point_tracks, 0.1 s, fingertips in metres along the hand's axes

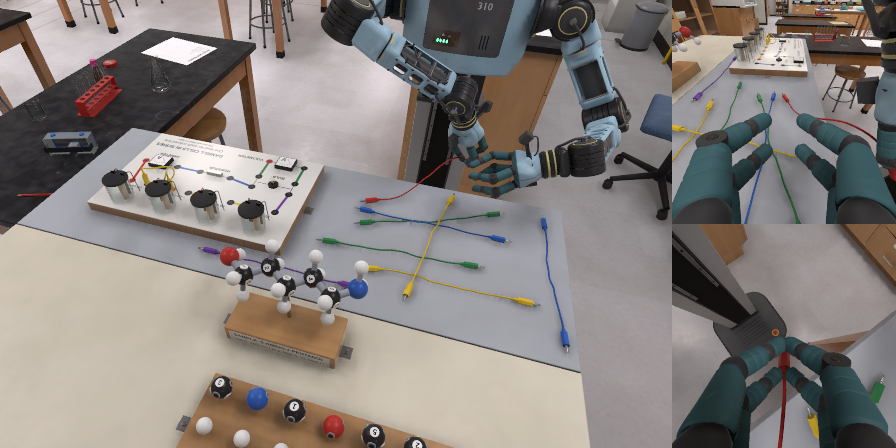R 360 -187 1126, 36 46 81, 60 56 -58, 0, tips 19 -4 131, 19 6 132, -19 8 132, -19 -8 132. L 326 -111 967, -90 12 42, 23 -69 69, 24, tips 19 20 131, 19 -20 131, -19 -20 131, -19 20 131. Base. Camera 1585, 2 -71 -70
0: (463.7, 124.5, 1.029)
1: (465.6, 151.7, 1.132)
2: (471.4, 155.2, 1.121)
3 thumb: (0.019, -0.004, 0.131)
4 index: (0.019, 0.006, 0.132)
5 middle: (-0.019, 0.008, 0.132)
6 ring: (-0.019, -0.008, 0.132)
10: (532.8, 165.8, 0.917)
11: (475.8, 169.5, 0.982)
12: (475.9, 181.0, 0.952)
13 thumb: (0.019, 0.020, 0.131)
14 index: (0.019, -0.020, 0.131)
15 middle: (-0.019, -0.020, 0.131)
16 ring: (-0.019, 0.020, 0.131)
base: (0.000, 0.000, 0.000)

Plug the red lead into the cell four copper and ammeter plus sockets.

0: (458.1, 113.7, 1.051)
1: (448.8, 145.6, 1.155)
2: (455.9, 147.8, 1.148)
3 thumb: (0.019, 0.010, 0.124)
4 index: (0.019, -0.016, 0.119)
5 middle: (-0.019, -0.014, 0.120)
6 ring: (-0.019, 0.015, 0.119)
10: (489.4, 163.5, 0.947)
11: (436.0, 166.8, 1.006)
12: (435.7, 177.9, 0.975)
